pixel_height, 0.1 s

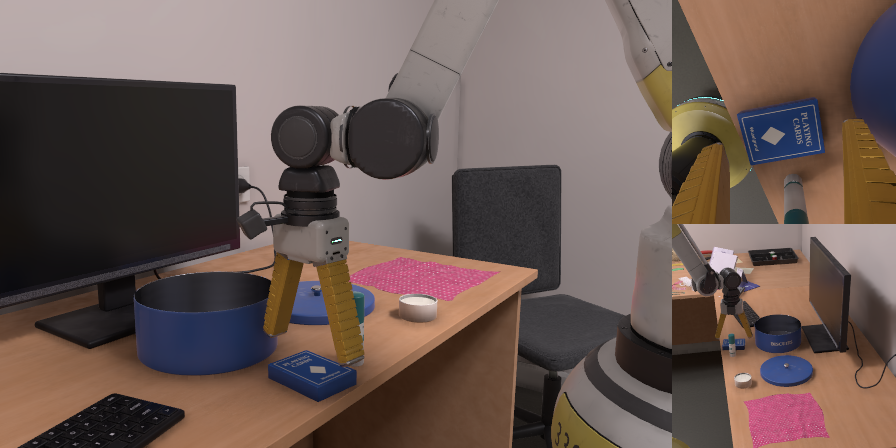R -30 289 704, 0 100 0, -71 0 70, 108. Camera 332, 0 18 98, 100 0 0

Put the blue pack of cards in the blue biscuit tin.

R311349040
